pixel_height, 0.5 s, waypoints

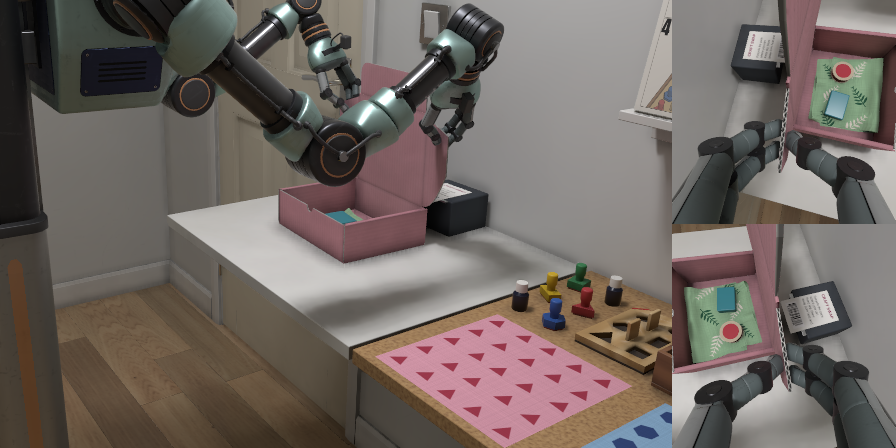R 202 335 1364, -9 85 51, 92 -13 38, 0, tips 0 -8 145, 12 7 147, -12 8 146. L 34 336 1618, 43 86 -28, -71 13 -69, 0, tips 0 8 145, 12 -7 146, -12 -6 147. Base. Camera 561, 1 35 94, 100 -3 0

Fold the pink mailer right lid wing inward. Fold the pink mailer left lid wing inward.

R426137226500552512500t500513493i500490496m500489495 L338107225489449504501t500487494i500507497m500513494 B500500500
